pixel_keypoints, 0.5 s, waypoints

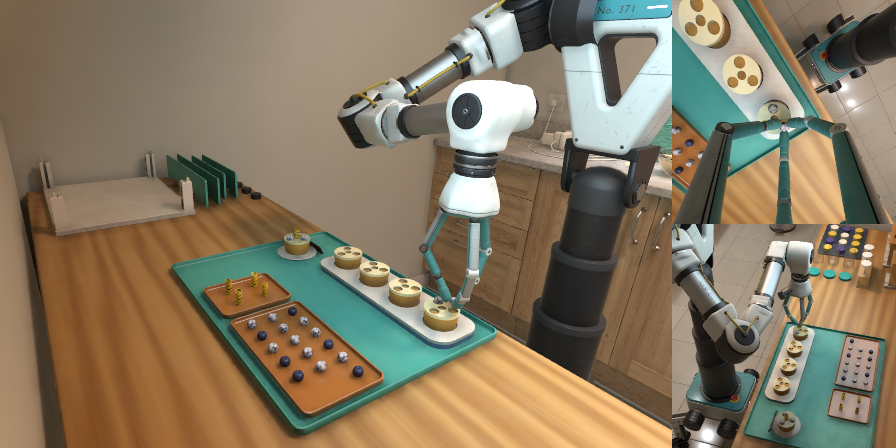R 189 117 698, -4 94 35, 87 20 -44, 11, tips 0 -11 199, 11 6 200, -10 6 200. Base. Camera 414, 4 -94 -35

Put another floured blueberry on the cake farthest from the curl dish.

R626512505610614502622619509t500501500i498499500m502499500 B500500500
